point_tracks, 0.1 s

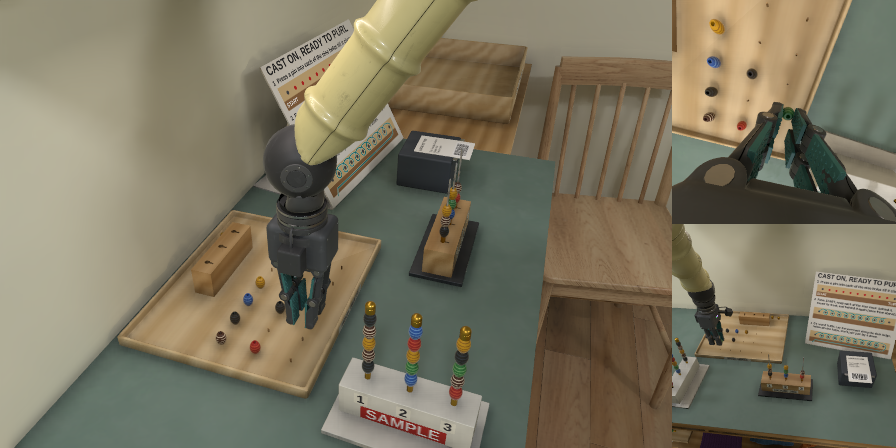R -42 115 830, 0 82 57, 94 19 -27, 15. Base. Camera 1443, 0 -82 -57
0: (302.2, 235.8, 0.761)
1: (293.4, 302.0, 0.835)
2: (316.4, 307.7, 0.826)
base: (0.000, 0.000, 0.000)

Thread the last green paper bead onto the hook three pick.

0: (326.1, 192.7, 0.765)
1: (317.4, 262.9, 0.837)
2: (337.0, 267.3, 0.829)
